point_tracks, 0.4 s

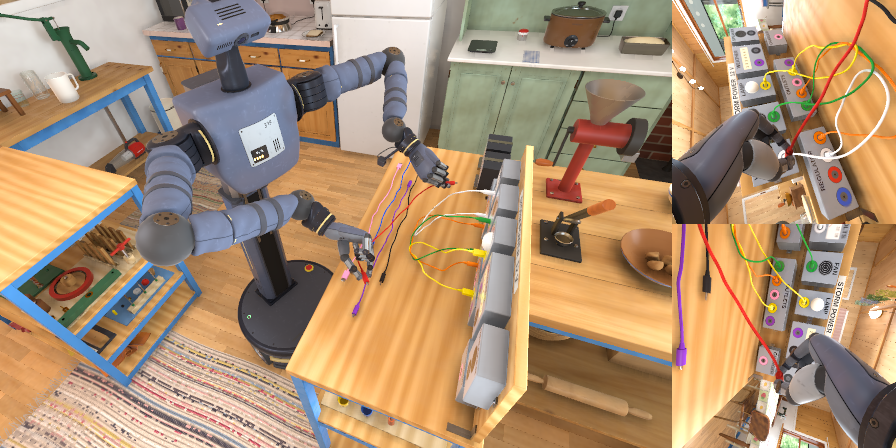R 66 116 809, 27 95 -18, 96 -25 13, 2, tips 14 35 124, 16 58 126, 7 45 64, -10 43 57, -22 42 51. L 330 -125 1025, 86 39 33, 4 -70 71, 2, tips 14 -34 124, 16 -57 126, 7 -45 64, -10 -43 56, -22 -41 51. Base. Camera 1691, -7 -71 -70
0: (348.8, 224.1, 0.831)
1: (358.4, 273.4, 0.808)
2: (367.1, 270.9, 0.811)
3: (0.014, 0.035, 0.124)
4: (0.016, 0.058, 0.126)
5: (0.007, 0.045, 0.064)
6: (-0.010, 0.043, 0.057)
7: (-0.022, 0.042, 0.051)
10: (413.4, 163.6, 0.986)
11: (444.2, 179.3, 1.033)
12: (445.6, 183.8, 1.017)
13: (0.014, -0.034, 0.124)
14: (0.016, -0.057, 0.126)
15: (0.007, -0.045, 0.064)
16: (-0.010, -0.043, 0.056)
17: (-0.022, -0.041, 0.051)
base: (0.000, 0.000, 0.000)

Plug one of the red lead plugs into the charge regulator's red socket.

0: (350.2, 223.8, 0.832)
1: (360.0, 272.9, 0.809)
2: (368.0, 270.7, 0.812)
3: (0.015, 0.043, 0.121)
4: (0.017, 0.050, 0.123)
6: (-0.010, 0.043, 0.056)
7: (-0.021, 0.041, 0.051)
10: (414.1, 163.2, 0.988)
11: (444.7, 179.1, 1.034)
12: (446.0, 183.2, 1.020)
13: (0.016, -0.041, 0.122)
14: (0.017, -0.049, 0.123)
16: (-0.011, -0.043, 0.056)
base: (0.026, 0.002, 0.187)
